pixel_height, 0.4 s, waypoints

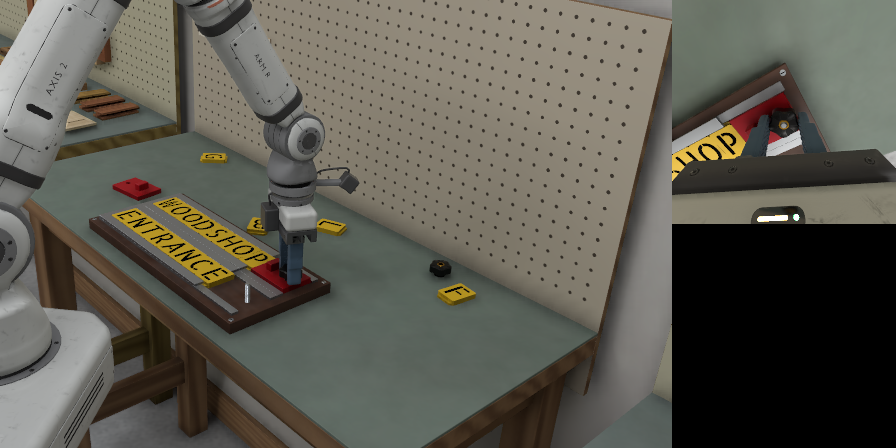R -38 605 1080, 0 100 -1, 32 -1 -95, 35. Base. Camera 651, 2 43 90, 100 -6 0

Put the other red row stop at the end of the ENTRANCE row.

R291269046502571500491 B500500500
